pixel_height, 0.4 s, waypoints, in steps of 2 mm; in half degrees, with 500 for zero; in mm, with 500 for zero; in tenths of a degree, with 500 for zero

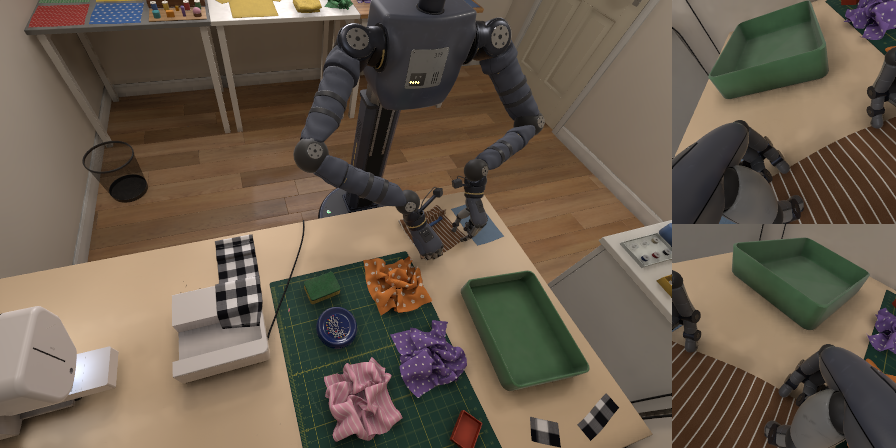R 383 912 571, 26 95 18, 54 2 -84, 16, tips 14 25 125, 15 69 125, 6 44 74, -10 40 66, -21 39 59. L 496 911 640, -27 95 -14, -50 -1 86, 15, tips 15 -26 124, 15 -68 126, 7 -44 75, -10 -40 66, -21 -39 60. Base. Camera 1677, 6 81 58, 100 -8 0

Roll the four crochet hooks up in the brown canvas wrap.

R429249381500500500499t501501499i500500500m500500500r500500500l499500500 L457233381t500500500i500500499m500500500l500500500 B500500500
